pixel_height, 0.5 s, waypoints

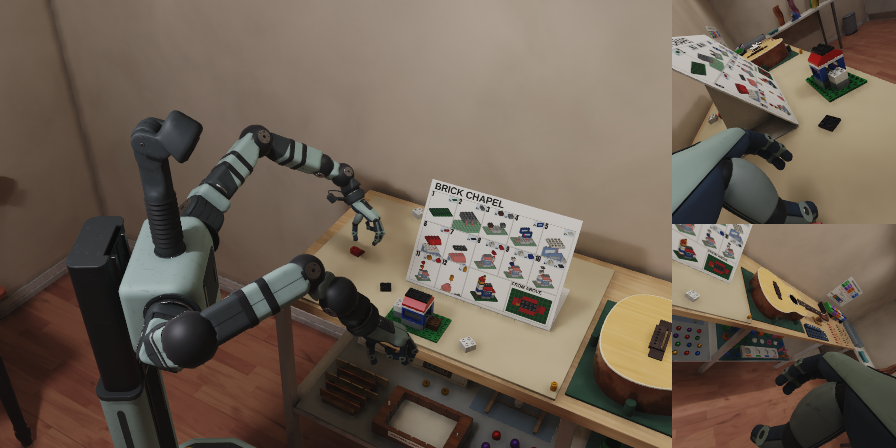R 81 1001 960, 0 100 -1, 100 1 9, 45, tips 12 10 104, 19 68 105, 5 68 105, -8 34 55. L 61 1251 1677, -12 94 -33, -93 1 36, 46, tips 13 -10 104, 20 -68 105, 5 -69 105, -9 -34 56. Base. Camera 1335, -1 58 81, 100 2 0

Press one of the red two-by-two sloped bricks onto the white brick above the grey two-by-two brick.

R388357333500500500501t500500500i500501500m500501500r500500499 L359229080505537498501t500501500i501500500m500499500r500500500 B500500500
